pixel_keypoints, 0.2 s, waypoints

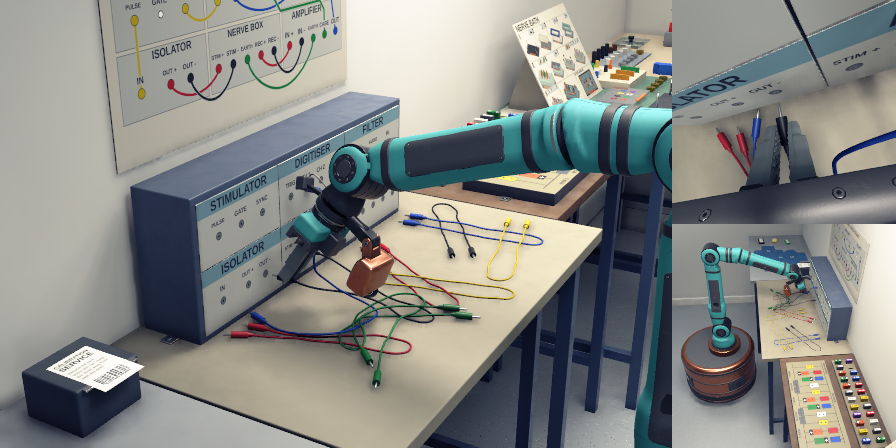R -80 84 1620, -54 76 37, 50 -6 86, 10. Camera 760, -2 -92 -38

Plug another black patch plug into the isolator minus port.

R490492500449573503456570497
